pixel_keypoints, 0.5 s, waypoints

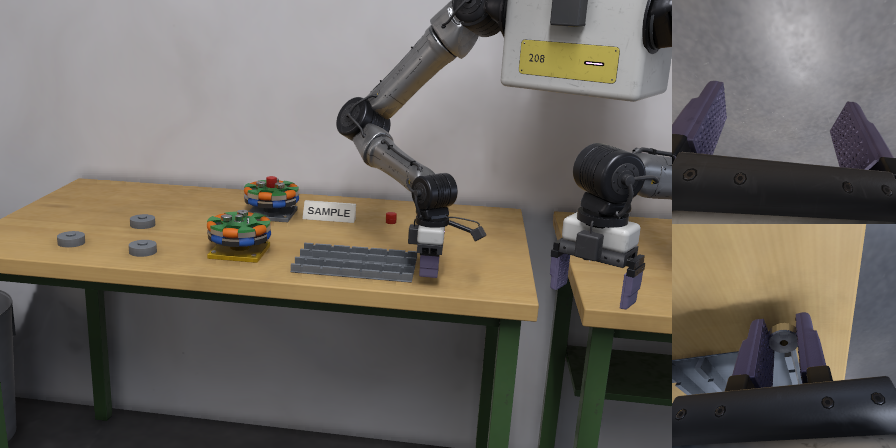R 201 96 1707, -3 95 30, -17 29 -94, 23. L 375 93 1156, -2 95 31, 76 22 -61, 94. Base. Camera 645, 2 -95 -31

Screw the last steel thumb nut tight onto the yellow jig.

R510435527511510522506515531 L765476500 B500500500
